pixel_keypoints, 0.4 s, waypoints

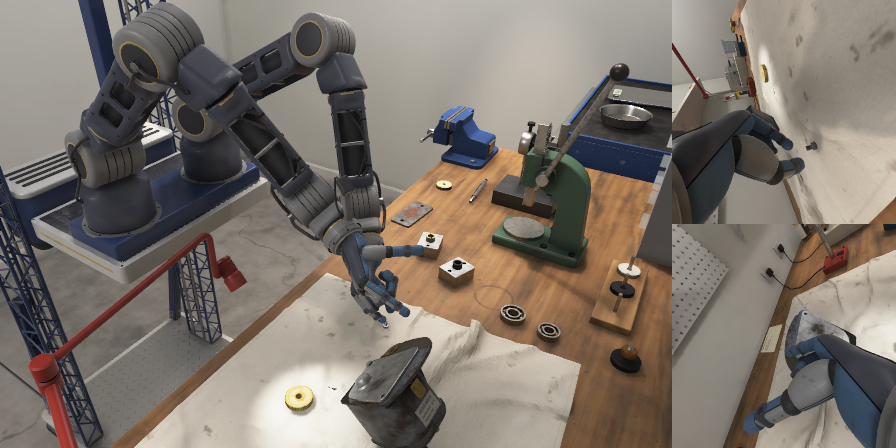R 109 83 776, 96 21 -19, -27 84 -46, 61, tips 13 -11 103, 13 89 104, 6 37 63, -8 34 56. L 91 164 983, 59 80 4, 56 -45 70, 6, tips 13 -26 104, 13 -53 105, 5 -36 62, -8 -34 55. Camera 704, -1 -84 -54

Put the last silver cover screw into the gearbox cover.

R495556500578551497568615503t500507502i500493502m500500499r500500500 L510565511551634513543649510i500500500m500500500r500500500
